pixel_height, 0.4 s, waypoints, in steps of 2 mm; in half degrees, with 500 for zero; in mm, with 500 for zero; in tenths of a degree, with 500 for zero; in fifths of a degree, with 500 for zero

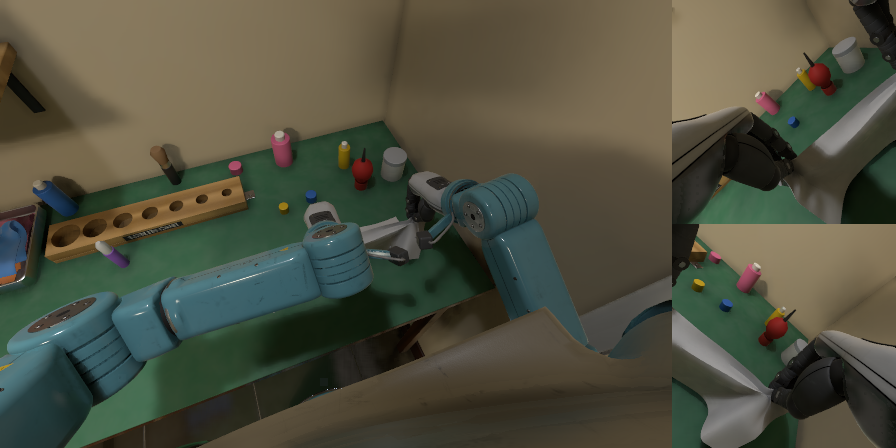R 151 501 344, -3 99 10, -28 -10 95, 0, tips 13 42 122, 21 50 125, 4 52 123. L -19 502 281, -3 99 10, 30 10 -95, 0, tips 14 -49 120, 22 -56 126, 3 -57 125. Base. Head -20 57. Camera 1361, 0 84 54, 100 0 0

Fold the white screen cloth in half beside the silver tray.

R396204445509496503500t506529485i497474486m501492496 L303234445509498504500t505477487i497525487m501509495 B500500500 E500500
